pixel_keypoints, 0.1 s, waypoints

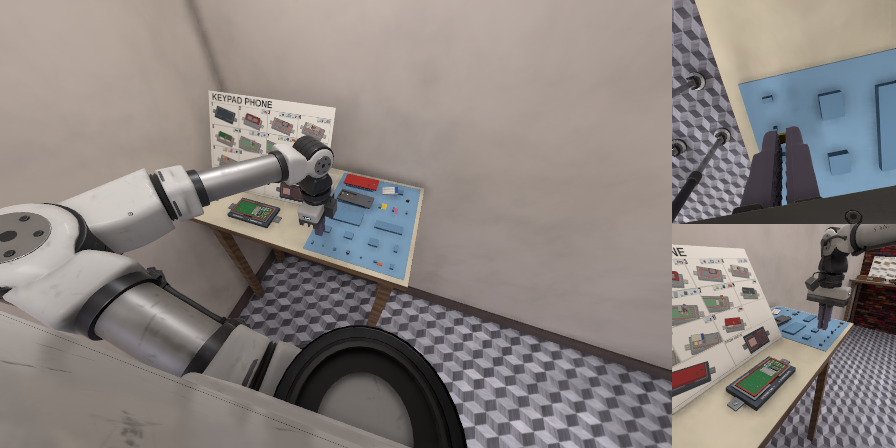R -43 14 602, 1 64 77, 34 -73 60, 6. Camera 532, 0 -64 -77

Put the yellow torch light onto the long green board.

R468453518470508512475494519
